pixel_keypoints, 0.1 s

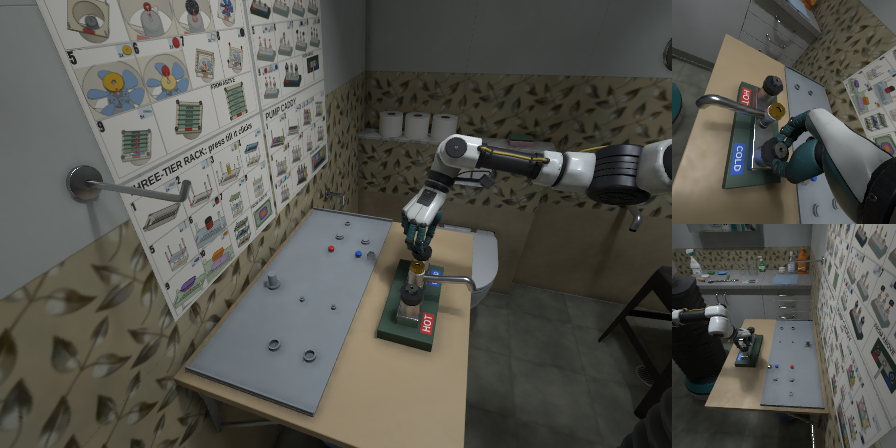R 214 50 840, 3 83 56, -72 41 -57, 26, tips 15 26 125, 24 67 125, 6 67 125, -10 40 66, -22 39 59. Base. Camera 638, -3 -84 -55

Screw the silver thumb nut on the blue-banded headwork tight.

R590466499587522498582535497t500500500i500500500m500500500r500500500l500500500 B500500500
